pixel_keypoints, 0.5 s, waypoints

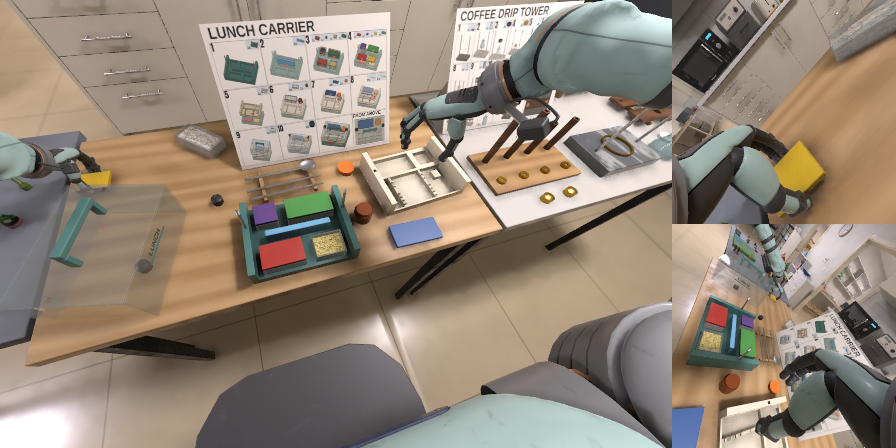R 154 -130 432, -6 50 86, -90 -41 17, 53, tips 13 6 105, 18 72 105, 4 72 105. L -578 -105 594, -6 51 86, 28 84 -47, 47, tips 13 -7 105, 18 -66 105, 3 -67 105. Base. Camera 509, 6 -50 -86

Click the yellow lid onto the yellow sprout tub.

R621283500607397501568377499t500500500i500501500m499501500 L189332393242418416247392408t501479497i499513498m500507499 B500500500
